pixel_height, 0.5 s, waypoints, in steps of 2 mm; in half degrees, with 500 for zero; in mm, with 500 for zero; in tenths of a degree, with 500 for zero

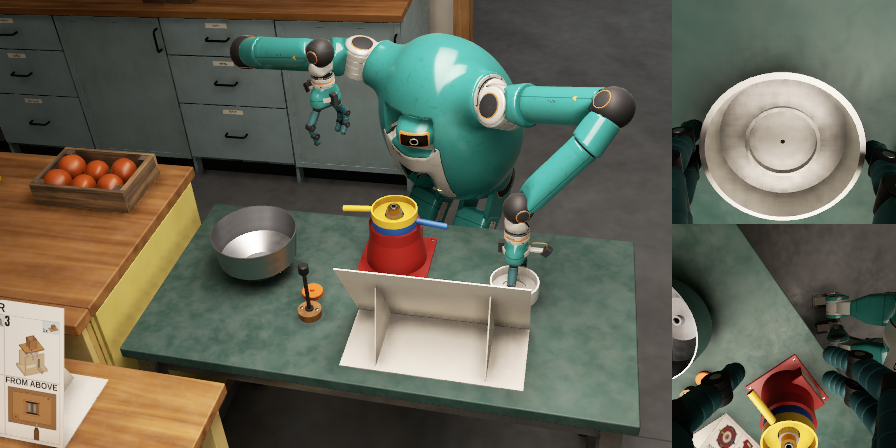R -118 1062 1801, 0 100 0, 75 0 66, 64, tips 0 -41 145, 12 40 147, -12 40 147. L 321 1325 1446, 1 100 0, -33 0 -94, 126, tips 0 75 145, 12 -74 147, -12 -74 147. Base. Camera 2101, -6 60 80, 100 9 0

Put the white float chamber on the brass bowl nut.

R328133520500500500501t500500500i500500500m500500500 L513283388500500500474t500486500i500512500m500512500 B500500500
